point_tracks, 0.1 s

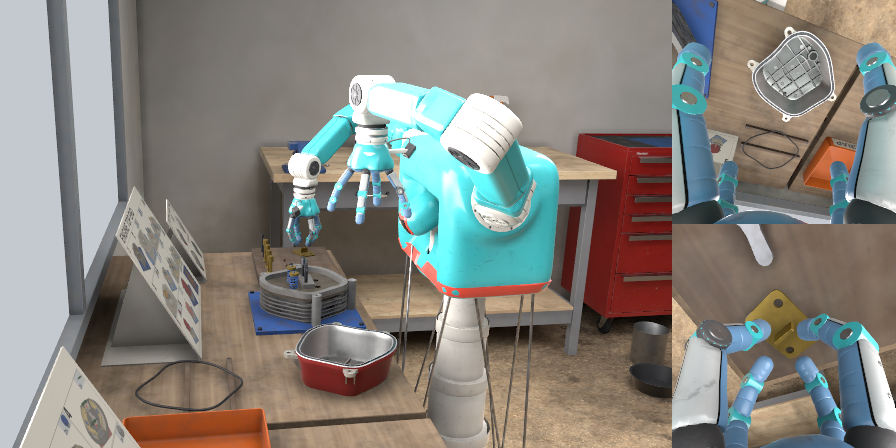R -91 46 2061, -2 96 27, -54 -24 81, 33, tips 0 -23 123, 23 0 123, 0 23 123, -22 0 123. L 62 -28 1362, -2 97 26, 96 9 -25, 126, tips 0 73 123, 73 0 123, 0 -73 123, -73 0 123. Base. Camera 1469, 3 -96 -26
0: (303.4, 198.3, 2.030)
1: (307.6, 241.6, 2.040)
2: (298.4, 236.9, 2.083)
3: (0.000, -0.023, 0.123)
4: (0.023, 0.000, 0.123)
5: (0.000, 0.023, 0.123)
6: (-0.022, 0.000, 0.123)
10: (370.4, 144.6, 1.331)
11: (406.5, 211.2, 1.343)
12: (330.8, 204.7, 1.380)
13: (0.000, 0.073, 0.123)
14: (0.073, 0.000, 0.123)
15: (0.000, -0.073, 0.123)
16: (-0.073, 0.000, 0.123)
base: (0.000, 0.000, 0.000)

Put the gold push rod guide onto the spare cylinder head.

0: (302.8, 204.7, 2.034)
1: (307.0, 247.8, 2.044)
2: (297.9, 243.1, 2.087)
5: (0.000, 0.022, 0.123)
6: (-0.023, 0.000, 0.123)
10: (370.0, 144.8, 1.330)
11: (406.2, 211.4, 1.343)
12: (330.5, 204.9, 1.380)
